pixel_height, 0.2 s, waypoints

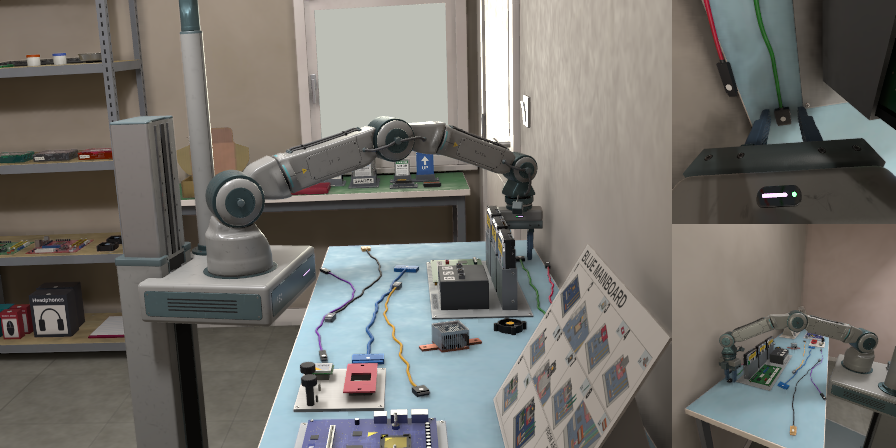R 432 555 2049, 1 100 5, -99 0 16, 39. Base. Camera 571, -1 22 98, 100 5 0

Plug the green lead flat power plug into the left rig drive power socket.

R519256011500500499462
